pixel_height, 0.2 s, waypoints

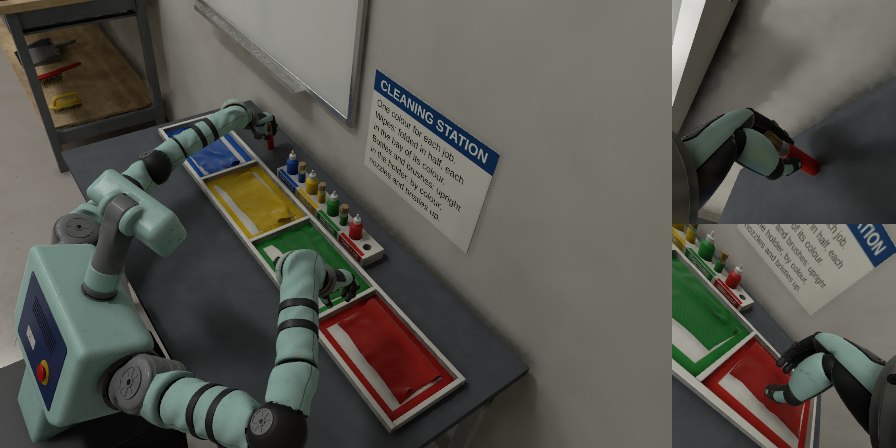R 65 908 734, 5 100 4, 81 -7 58, 27, tips 13 19 104, 18 59 105, 3 59 105. L -149 1013 1494, 17 95 25, -54 30 -79, 16, tips 13 -23 104, 18 -52 105, 4 -51 105. Base. Camera 1066, 5 68 73, 100 -7 0

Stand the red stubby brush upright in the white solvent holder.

R337299158500500500499t500500500i500500500m500500500 L269134053500500500485t501488496i500507498m500503499 B500500500
